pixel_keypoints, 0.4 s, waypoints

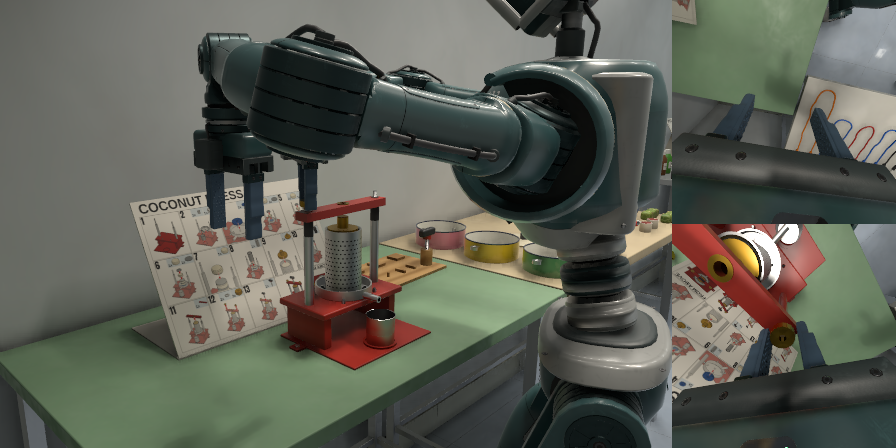R -50 -41 1057, 1 97 23, 28 22 -93, 31. L -132 0 777, 0 97 24, 70 17 -69, 70. Base. Camera 485, 0 -97 -24

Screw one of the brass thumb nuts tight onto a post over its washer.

R470364499469462494474468505 L395361500420508500380491499 B500500500
